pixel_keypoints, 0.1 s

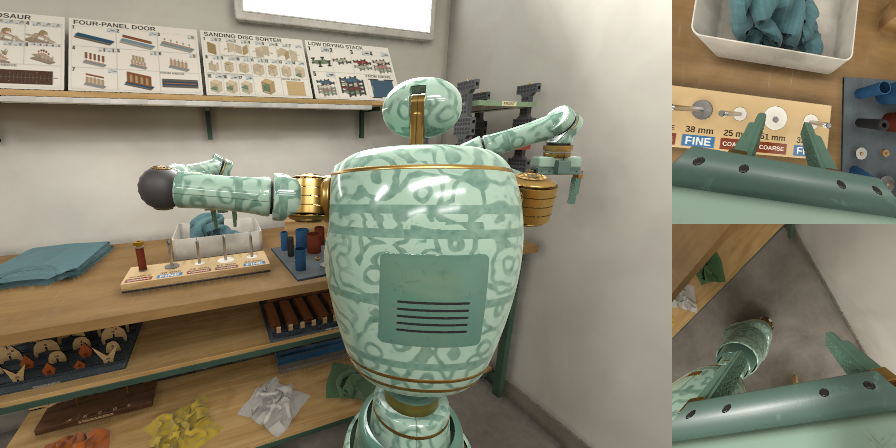R 612 -70 929, 1 97 26, 100 1 -7, 110. L -375 -3 1099, -11 77 62, 96 -6 26, 50. Base. Camera 445, -1 -97 -26

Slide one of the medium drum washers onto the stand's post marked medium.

R718399500 L406452517420494513400495522 B500500500
